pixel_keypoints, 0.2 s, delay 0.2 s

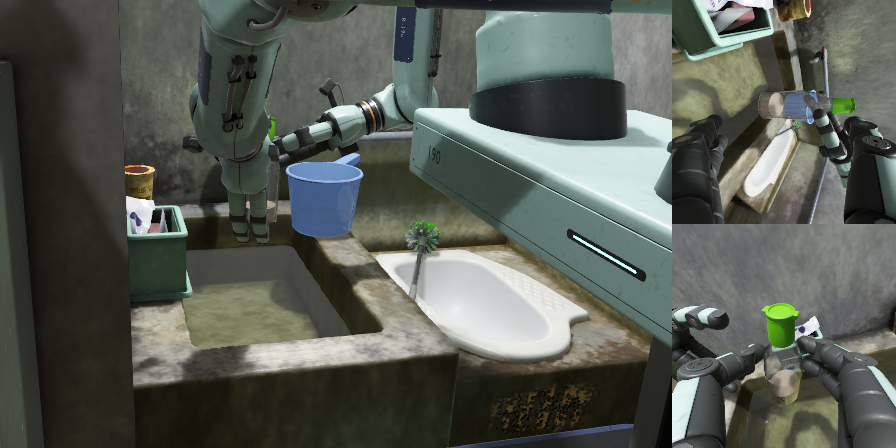R -115 -119 1275, -89 36 -26, -26 6 96, 43, tips 0 -35 176, 15 26 177, -15 35 178. L -121 -70 1166, 3 21 98, 7 -97 21, 152, tips 0 92 177, 15 -91 178, -15 -91 178. Camera 526, 5 -95 -32

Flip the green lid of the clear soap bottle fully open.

R498361497437391502432397491t500519495i500485495m500486497 L411397502427353501416512502
